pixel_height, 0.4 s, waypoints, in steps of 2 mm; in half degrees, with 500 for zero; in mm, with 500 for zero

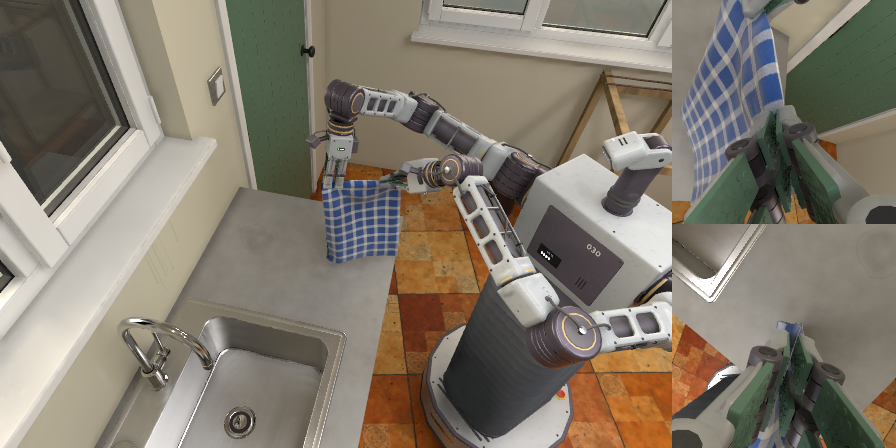R -1 825 881, -11 97 -20, -14 19 97, 5. L 153 824 881, -58 63 52, -10 -68 72, 3. Camera 2090, 1 75 66, 100 -1 0

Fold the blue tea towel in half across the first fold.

R337164630494524500499 L392172631503524500499
